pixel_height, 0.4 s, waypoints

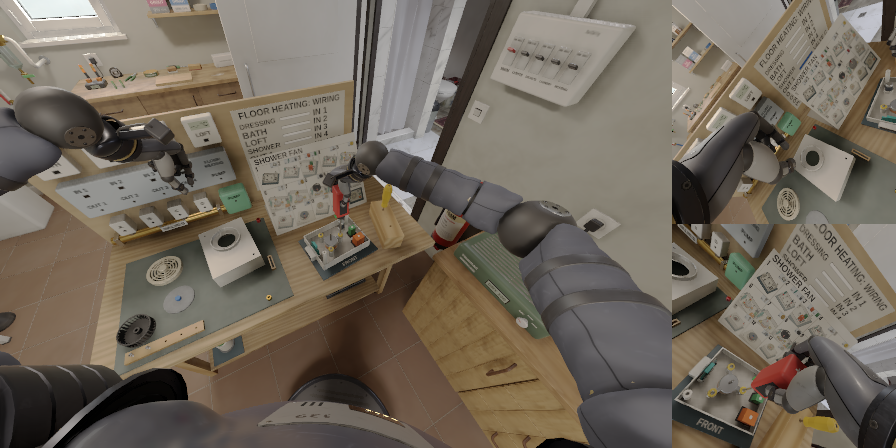R 16 476 507, 3 100 2, -54 0 84, 35, tips 24 22 124, 20 73 126, 4 71 125, -13 64 121, -28 67 109. L -338 330 394, 0 100 0, 0 0 -100, 6, tips 15 -32 124, 16 -62 126, 7 -44 74, -10 -40 66, -22 -39 59. Base. Head 8 50. Camera 717, 0 77 64, 100 0 0

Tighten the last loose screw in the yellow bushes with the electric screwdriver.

R341198233499500499485t499530490i500480495m501491497r500498500l500500500 L186183387500500500501t500500500i500501500m500500500r500500499l500500500 B500500500
